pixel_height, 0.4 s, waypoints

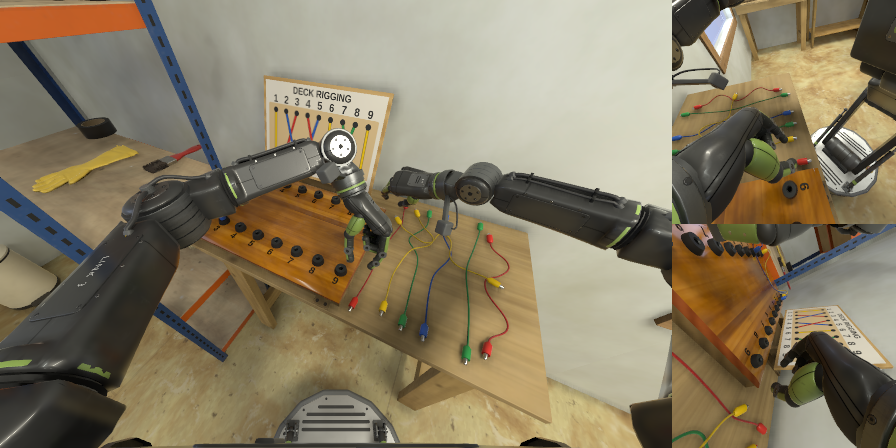R 160 400 479, -6 86 52, -89 -27 36, 15, tips 15 25 124, 15 68 125, 6 43 74, -10 40 66, -21 39 60. L 52 382 266, -22 89 -39, -95 -10 31, 15, tips 15 -26 124, 15 -68 126, 6 -43 74, -10 -40 66, -21 -39 59. Base. Head 0 46. Camera 526, 0 72 69, 100 0 0

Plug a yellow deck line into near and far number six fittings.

R420205048526463465501t500500500i500500500m500500500r500500500l500500499 L381289057466513502499t500500500i500500500m500500500r500500500l500500500 B500500500
